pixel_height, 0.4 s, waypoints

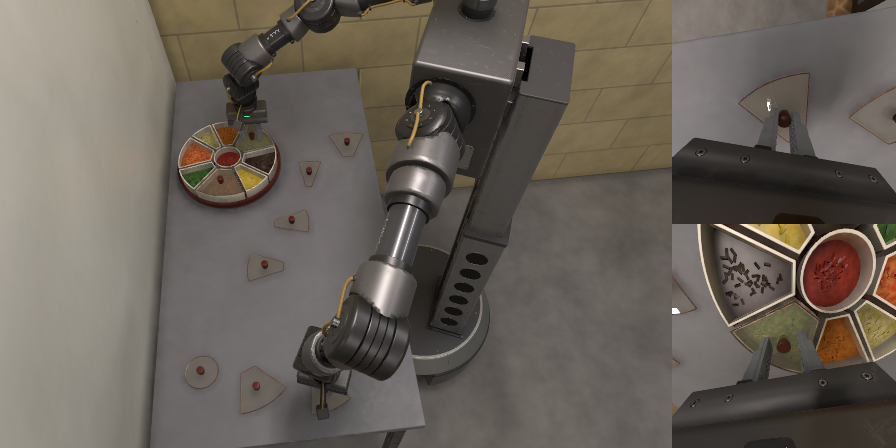R -257 1184 1080, 0 100 0, -100 0 -10, 35. L -31 1233 347, 0 100 0, -97 -1 25, 16. Base. Camera 1257, 0 84 54, 100 0 0

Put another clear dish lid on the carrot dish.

R250123113500500501509 L323380076500500500484
